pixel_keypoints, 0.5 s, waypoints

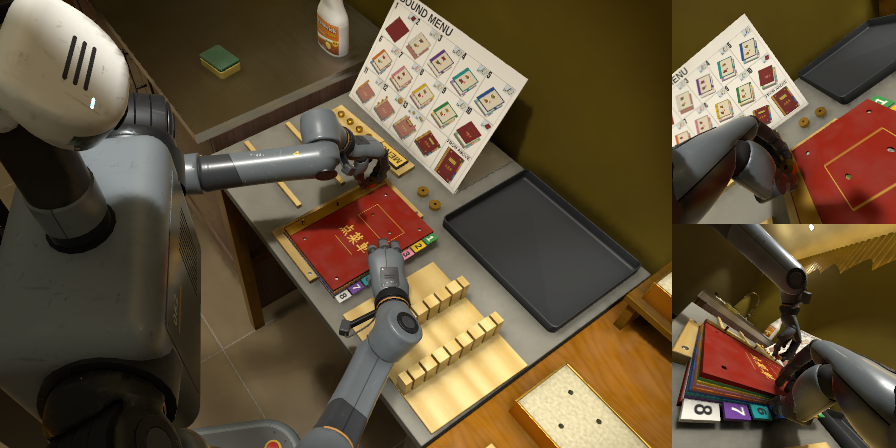R 83 79 1202, -1 -3 100, -3 -100 -4, 13, tips 17 32 123, 25 61 125, 6 61 124, -14 61 121. L 77 -99 1312, 7 63 78, -82 48 -32, 17, tips 17 -30 124, 25 -65 125, 6 -62 125, -14 -43 56. Base. Camera 1042, -1 -61 -79

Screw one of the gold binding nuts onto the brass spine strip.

R543565501539564501538545501t503503500i500501500m500499500r500499500 L532374501529436503537430499t503481494i499513496m500507498r500500500 B500500500
